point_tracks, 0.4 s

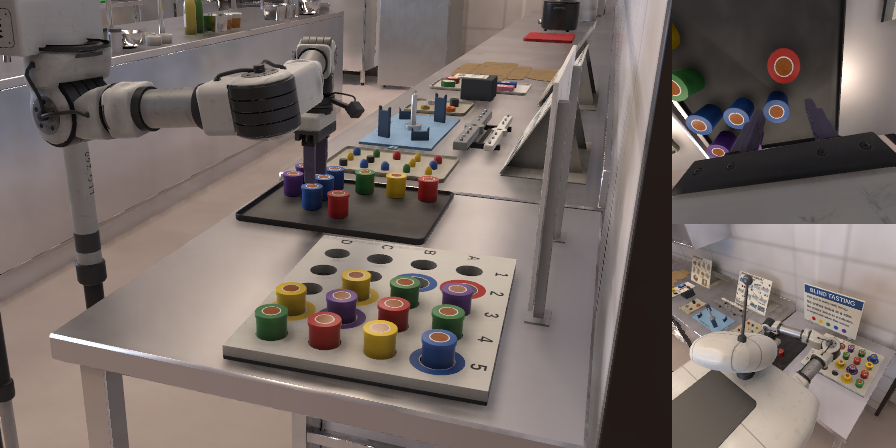R -40 -100 1447, -2 94 34, -30 32 -90, 56. Base. Camera 487, 2 -94 -34
0: (315.3, 109.9, 1.406)
1: (320.8, 166.4, 1.482)
2: (308.1, 176.6, 1.413)
base: (0.000, 0.000, 0.000)

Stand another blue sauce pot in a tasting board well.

0: (313.7, 113.9, 1.427)
1: (319.3, 169.2, 1.503)
2: (306.7, 179.5, 1.434)
